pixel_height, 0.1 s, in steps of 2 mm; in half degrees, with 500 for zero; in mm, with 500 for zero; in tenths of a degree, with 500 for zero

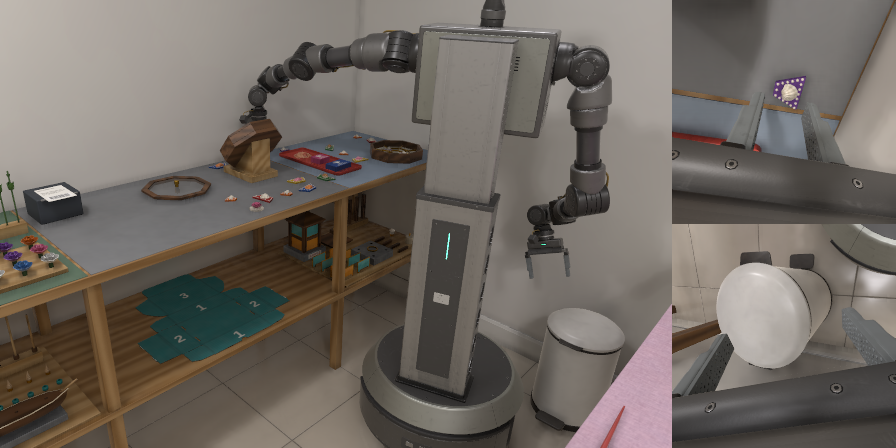R 768 889 1638, 16 90 -40, -82 35 46, 110. L -285 597 2075, 1 100 0, -69 1 73, 39. Base. Camera 1423, 1 40 92, 100 -3 0

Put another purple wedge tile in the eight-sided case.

R548273267 L257148412500500501500 B500500500
